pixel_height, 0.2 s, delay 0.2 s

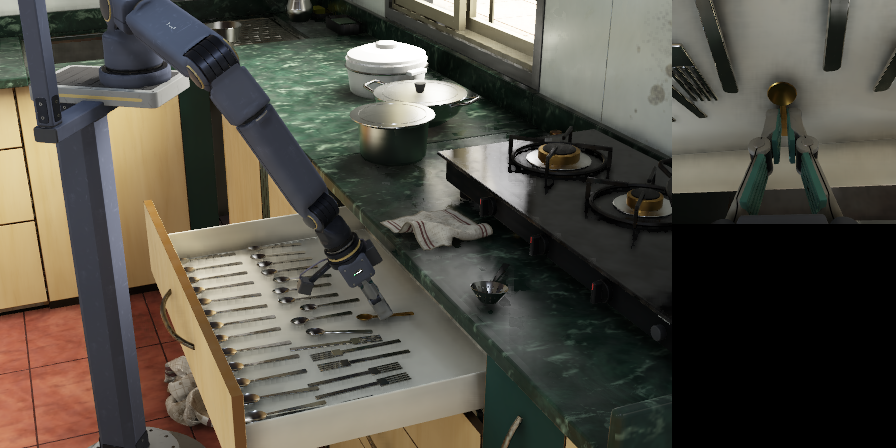R 65 815 1464, 46 88 10, -22 0 98, 5. Camera 837, -1 41 91, 100 2 0

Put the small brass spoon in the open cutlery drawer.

R381308020500500500519
